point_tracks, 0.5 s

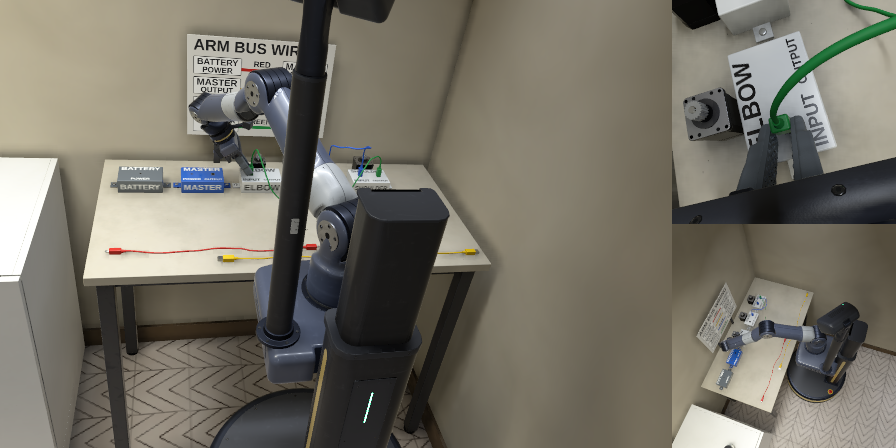R -260 -162 1688, 42 68 60, 21 57 -79, 15. Base. Camera 911, 15 -82 -56
0: (224.7, 136.8, 1.615)
1: (246.1, 165.2, 1.701)
2: (247.2, 171.1, 1.674)
base: (0.000, 0.000, 0.000)

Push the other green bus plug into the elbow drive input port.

0: (224.5, 136.4, 1.615)
1: (245.7, 163.7, 1.706)
2: (247.1, 172.0, 1.668)
